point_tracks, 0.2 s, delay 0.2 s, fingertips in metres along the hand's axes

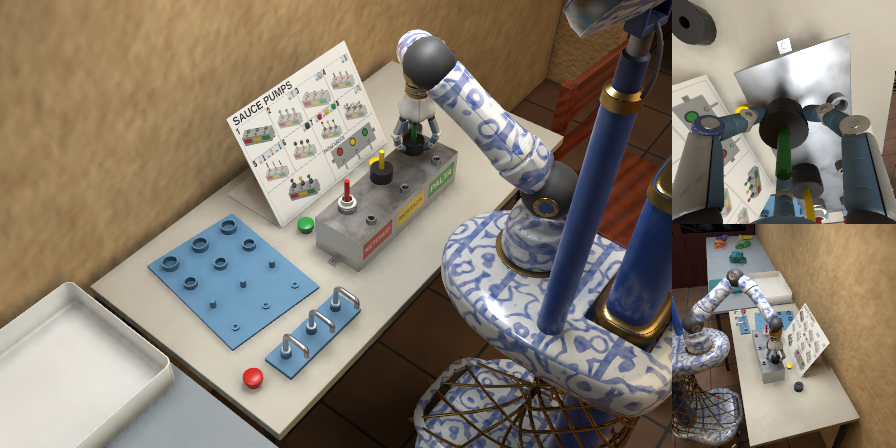R 192 -204 1889, 1 69 72, 6 72 -69, 49, tips 0 -32 146, 28 15 146, -28 17 147. Base. Camera 2153, -1 -69 -72
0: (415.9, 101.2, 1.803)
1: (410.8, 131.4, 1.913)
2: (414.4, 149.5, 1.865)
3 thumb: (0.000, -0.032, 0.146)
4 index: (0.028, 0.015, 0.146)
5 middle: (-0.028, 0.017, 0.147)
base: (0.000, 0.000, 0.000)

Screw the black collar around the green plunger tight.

0: (415.4, 101.8, 1.803)
1: (409.8, 131.8, 1.914)
2: (414.6, 150.5, 1.864)
3 thumb: (0.000, -0.034, 0.147)
4 index: (0.029, 0.015, 0.146)
5 middle: (-0.030, 0.017, 0.147)
